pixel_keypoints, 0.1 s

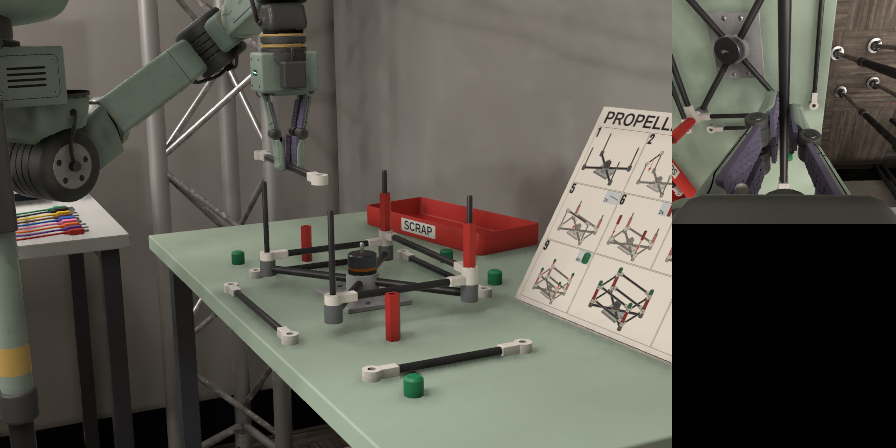R -69 -94 1326, 2 98 21, -93 10 -35, 9. Base. Camera 389, -3 -98 -21

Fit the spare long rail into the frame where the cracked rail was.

R451271474461402473448404475
